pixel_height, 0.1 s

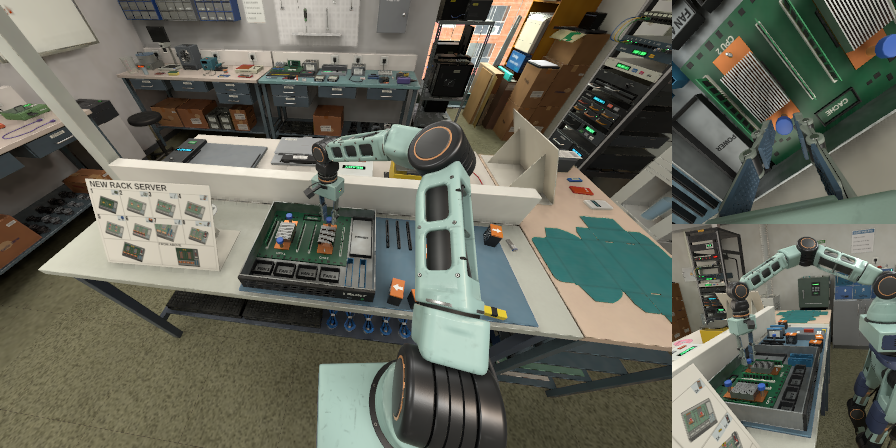R -25 614 607, 1 100 0, -85 0 52, 31. Base. Head -1 47. Camera 696, 0 73 68, 100 0 0

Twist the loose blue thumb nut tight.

R328216083500501500481 B500500500
